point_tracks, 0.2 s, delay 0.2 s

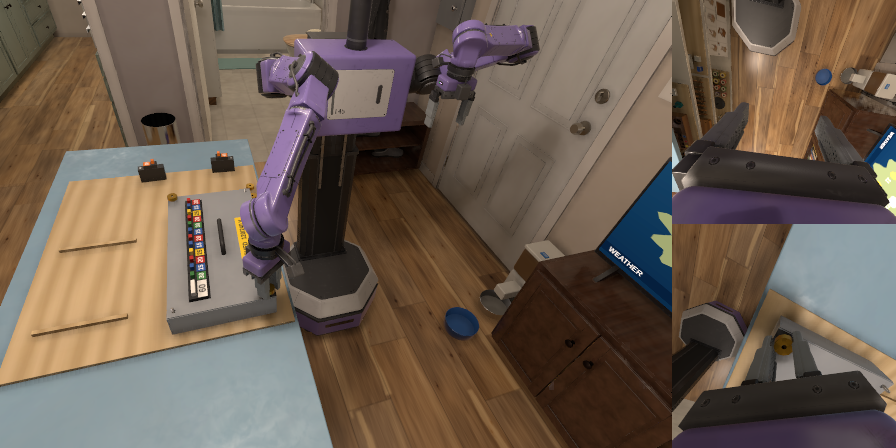R -150 143 808, -9 75 66, -54 52 -66, 26. L 310 -295 1027, -9 75 66, 95 -14 29, 94. Base. Camera 1562, 9 -75 -66
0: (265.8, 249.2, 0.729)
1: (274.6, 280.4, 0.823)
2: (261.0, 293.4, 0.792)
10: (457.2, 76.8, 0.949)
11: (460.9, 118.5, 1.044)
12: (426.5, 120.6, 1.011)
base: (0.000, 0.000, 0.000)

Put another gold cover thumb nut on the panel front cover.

0: (265.9, 249.3, 0.729)
1: (275.7, 278.8, 0.827)
2: (259.9, 295.5, 0.788)
10: (457.1, 76.8, 0.949)
11: (460.8, 118.5, 1.044)
12: (426.3, 120.6, 1.011)
